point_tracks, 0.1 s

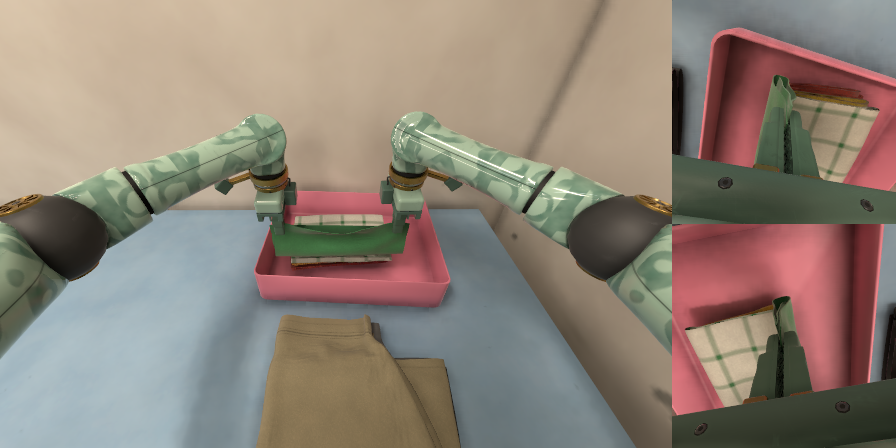R 134 4 610, 2 70 71, 2 71 -70, 3. L -122 8 610, 0 70 71, -2 -71 70, 3. Base. Head 0 40. Camera 555, 0 -77 -64
0: (405.1, 180.4, 0.525)
1: (395.2, 221.2, 0.618)
2: (397.1, 228.8, 0.602)
10: (270.1, 182.4, 0.524)
11: (279.6, 222.8, 0.618)
12: (278.3, 230.5, 0.602)
base: (0.000, 0.000, 0.000)
head: (-0.002, 0.698)

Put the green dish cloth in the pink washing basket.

0: (403.4, 181.9, 0.539)
1: (394.6, 222.8, 0.630)
2: (396.1, 229.1, 0.616)
10: (271.3, 183.2, 0.538)
11: (280.3, 223.9, 0.629)
12: (279.2, 230.3, 0.615)
